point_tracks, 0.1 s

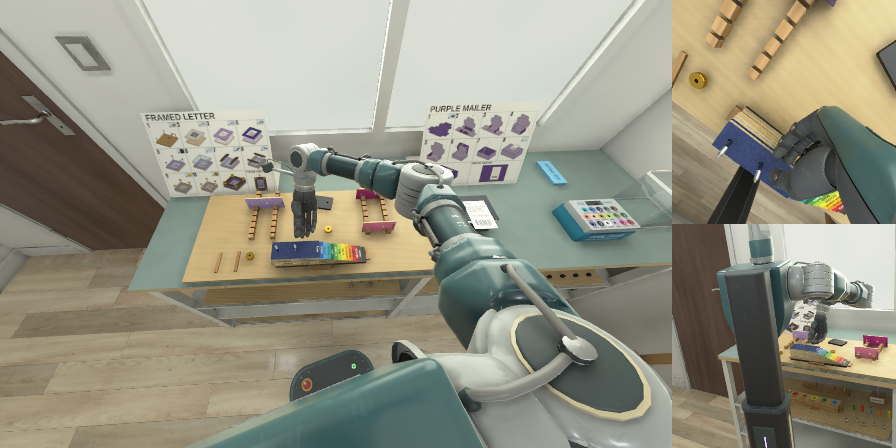R -114 28 679, -1 99 -14, -13 14 98, 12, tips 15 33 125, 21 60 125, 3 61 126, -12 60 122, -27 61 109. Base. Head -18 56. Camera 1466, 0 -56 -83
0: (298.7, 193.7, 0.696)
1: (297.2, 231.6, 0.663)
2: (297.5, 232.6, 0.694)
3: (0.015, 0.033, 0.125)
4: (0.021, 0.060, 0.125)
5: (0.003, 0.061, 0.126)
6: (-0.012, 0.060, 0.122)
7: (-0.027, 0.061, 0.109)
base: (0.000, 0.000, 0.000)
head: (-0.319, 0.977)

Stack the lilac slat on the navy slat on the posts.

0: (293.8, 182.5, 0.668)
1: (293.5, 222.8, 0.655)
2: (294.0, 222.6, 0.687)
6: (-0.012, 0.061, 0.122)
7: (-0.027, 0.063, 0.109)
